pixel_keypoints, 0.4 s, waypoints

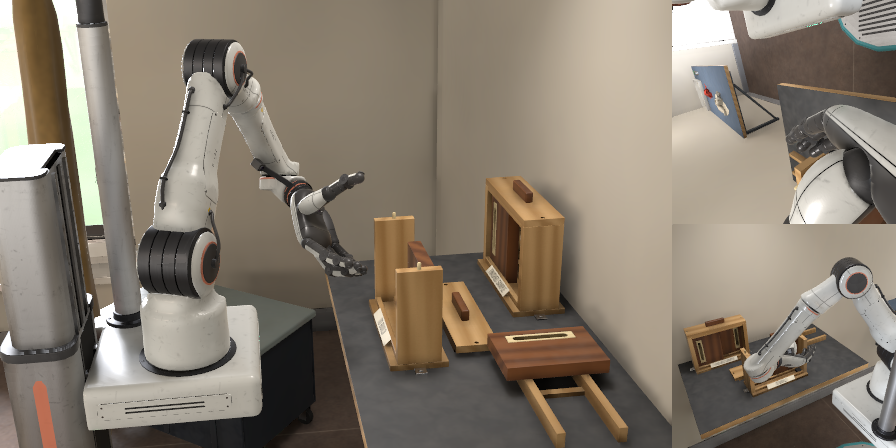R 35 -6 1675, 74 -9 -67, -10 97 -24, 136, tips 21 -22 172, 30 154 174, 6 155 175, -18 156 169, -40 153 142. Base. Camera 880, -3 -94 -35

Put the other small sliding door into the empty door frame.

R506453498521408457539522504t500500500i500500500m500500500l500499500 B500500500
